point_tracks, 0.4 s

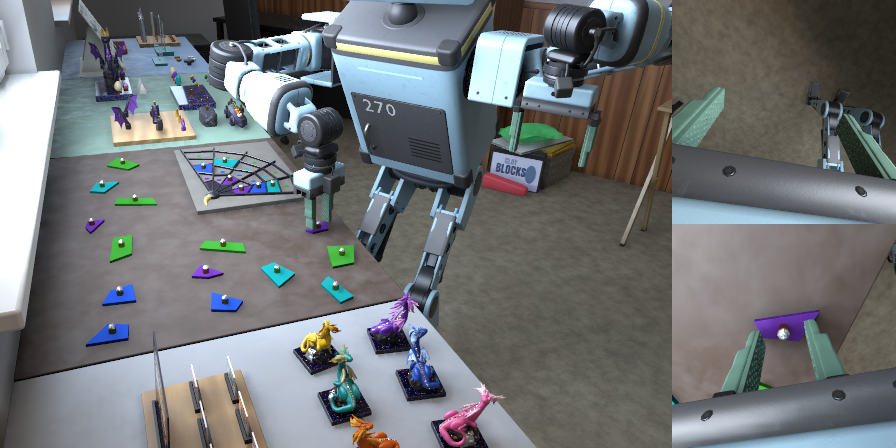R -37 -10 1230, -3 89 46, 65 -34 68, 40. L 375 -128 999, -3 89 46, -84 -28 48, 110. Base. Camera 1388, 3 -89 -46
0: (318.8, 167.2, 1.174)
1: (308.7, 223.2, 1.209)
2: (327.3, 214.1, 1.250)
10: (561.5, 82.6, 0.944)
11: (510.7, 142.9, 1.030)
12: (585.4, 158.7, 0.968)
base: (0.000, 0.000, 0.000)

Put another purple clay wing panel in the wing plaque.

0: (318.8, 167.4, 1.174)
1: (313.8, 220.9, 1.220)
2: (322.4, 216.7, 1.239)
